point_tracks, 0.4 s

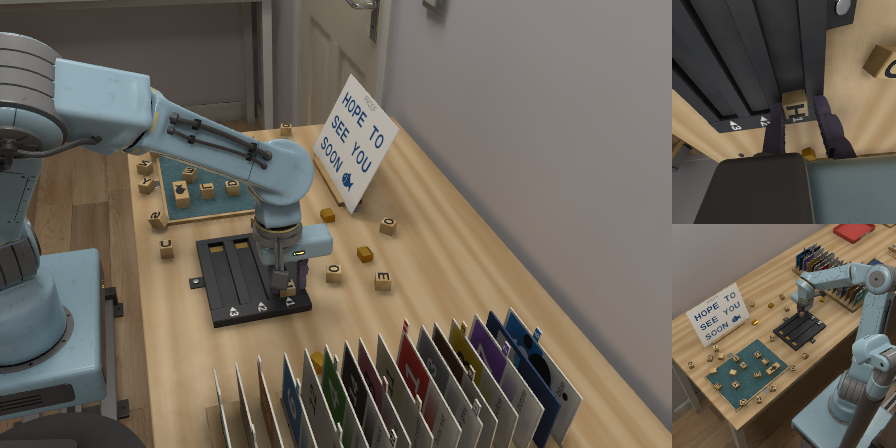R -86 90 920, -5 82 57, 95 -14 28, 30. Camera 632, 5 -81 -58
0: (276.7, 216.8, 0.852)
1: (260.9, 285.6, 0.913)
2: (293.5, 279.9, 0.928)

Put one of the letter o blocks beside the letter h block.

0: (300.7, 191.3, 0.857)
1: (281.7, 259.9, 0.922)
2: (317.4, 257.5, 0.930)
